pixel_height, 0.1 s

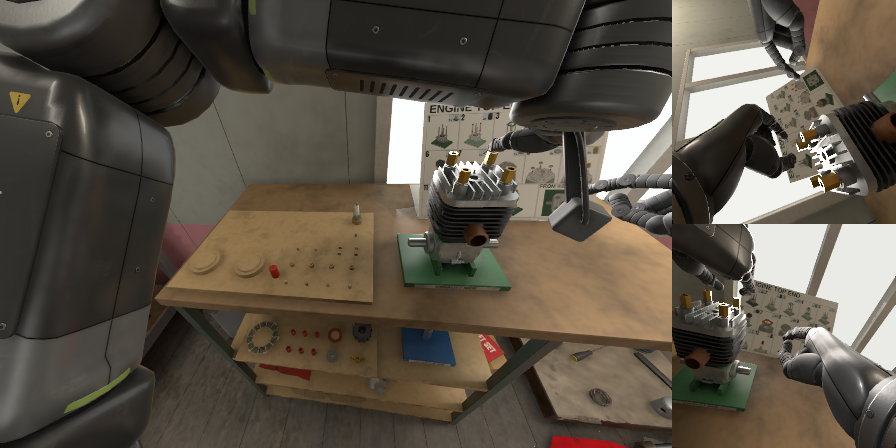R 359 231 232, -32 82 47, 30 -38 87, 0, tips 33 78 94, 29 110 121, 5 40 64, -10 38 59, -22 37 55. L 248 141 330, -6 54 84, -100 0 -8, 14, tips 15 -26 124, 15 -68 125, 6 -43 71, -10 -40 64, -22 -39 57. Base. Head 25 30. Camera 410, -5 64 77, 100 8 0

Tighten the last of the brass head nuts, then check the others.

R608229179t500501500i500500500m500500500r500499500l500500500 L519147273499477500501t500500500i500500500m500500501r500500502l500500501
